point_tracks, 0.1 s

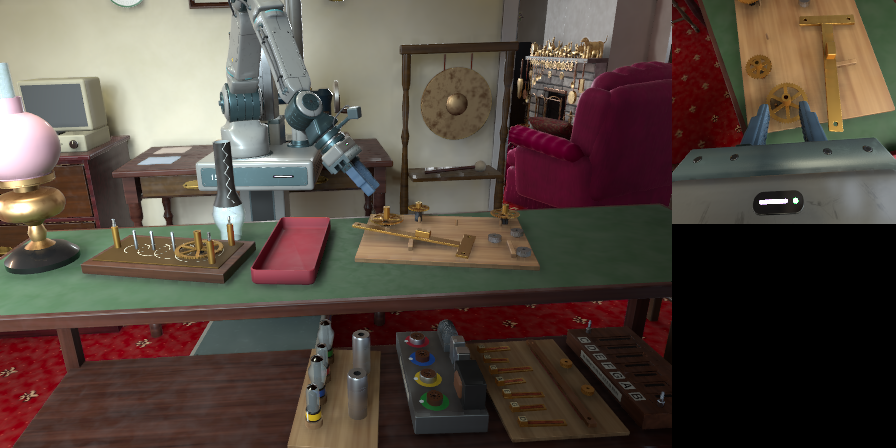R 78 -83 1122, 67 74 7, -28 33 -90, 36. Base. Camera 398, -3 -94 -33
0: (334.1, 145.2, 1.113)
1: (372.6, 182.5, 1.147)
2: (367.1, 189.3, 1.096)
base: (0.000, 0.000, 0.000)

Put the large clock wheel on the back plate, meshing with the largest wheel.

0: (341.3, 156.7, 1.115)
1: (379.5, 193.6, 1.149)
2: (374.3, 200.9, 1.099)
